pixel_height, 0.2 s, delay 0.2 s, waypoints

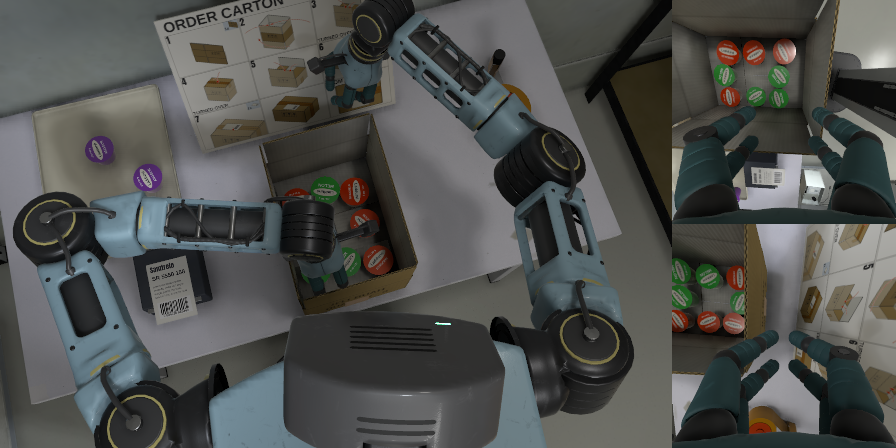R 12 1006 509, -25 97 -3, -36 -7 93, 10, tips 19 -13 132, 19 13 131, -19 13 131, -19 -13 131. L -21 993 211, 7 100 6, 28 4 -96, 58, tips 18 37 131, 19 -37 131, -19 -38 131, -19 37 131. Base. Camera 1250, 0 97 26, 100 0 0

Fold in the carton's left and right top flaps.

R343088245500500500501t500500500i500500500m500500500r500500500 L322256257500500500499i500501499m500500500r500500500 B498474548
